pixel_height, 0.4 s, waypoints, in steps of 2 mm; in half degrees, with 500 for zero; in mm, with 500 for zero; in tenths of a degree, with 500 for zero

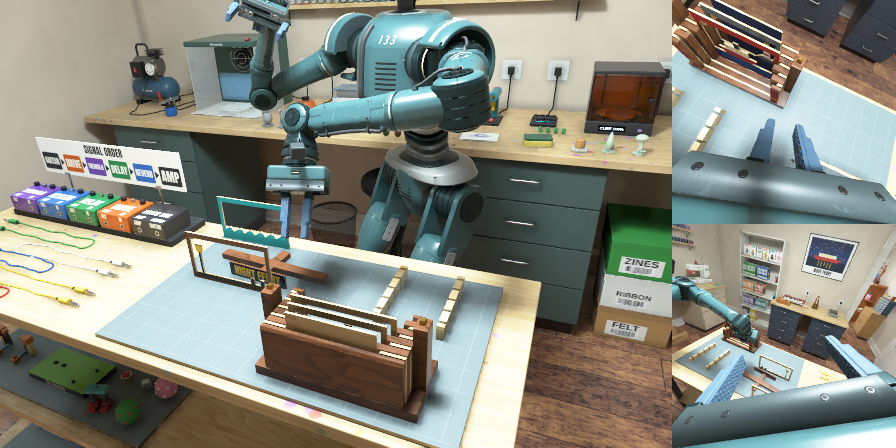R -197 100 1227, -13 23 -97, -91 -41 3, 110. L -101 422 798, -11 84 -54, -98 0 21, 26. Base. Camera 1402, -3 46 89, 100 6 0

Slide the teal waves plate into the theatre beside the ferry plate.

L278215489500561500500 B500500500
